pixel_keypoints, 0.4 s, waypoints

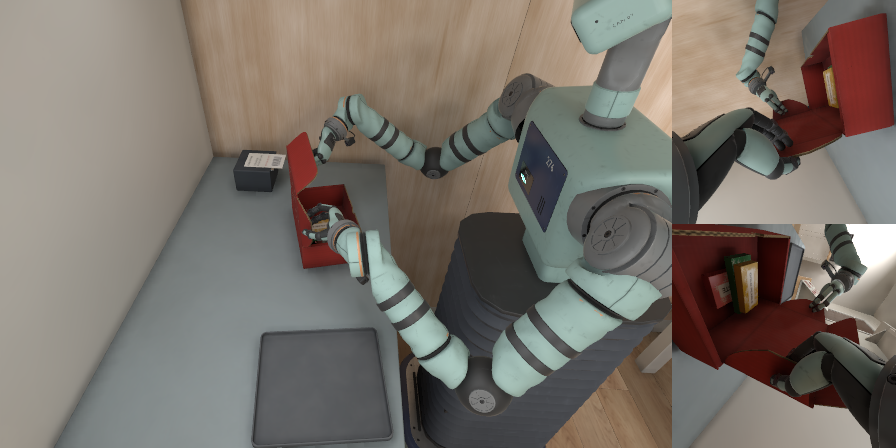R -92 -152 1023, -86 43 29, 7 66 -75, 0, tips 13 33 104, 16 43 105, 3 44 104. L -59 5 843, -80 14 58, -26 79 -55, 16, tips 13 -26 103, 18 -51 103, 3 -57 104. Base. Camera 720, 2 -75 -66

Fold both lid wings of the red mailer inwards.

R503378499464407502464415497t502515493i500487494m500497498 L522467535474501516475490509t501486496i500507499m500505499 B500500500
